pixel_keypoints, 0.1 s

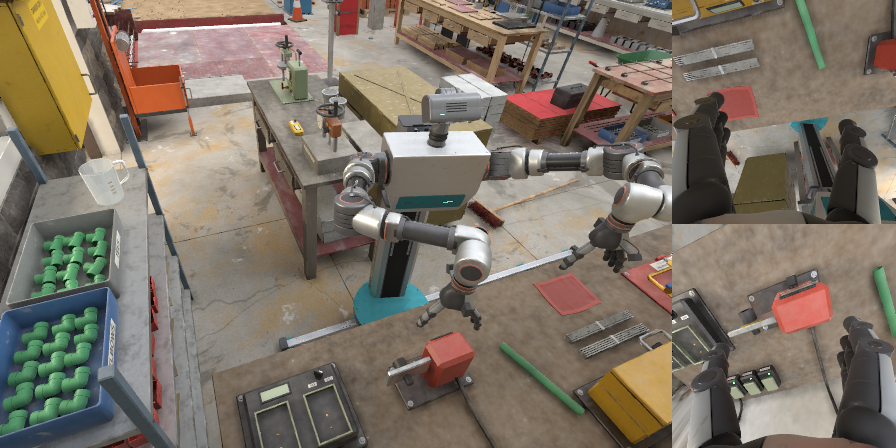R 302 260 991, -4 74 67, 99 -4 11, 126, tips 0 -75 145, 23 74 147, 0 74 147, -23 74 147. L 728 114 1058, -4 74 67, -99 4 -11, 126, tips 0 76 145, 23 -74 147, 0 -74 147, -23 -74 147. Base. Camera 1143, 4 -74 -67

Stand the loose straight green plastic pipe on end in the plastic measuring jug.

R622601500584645500636639500 L772513500727560500773556500 B491534433
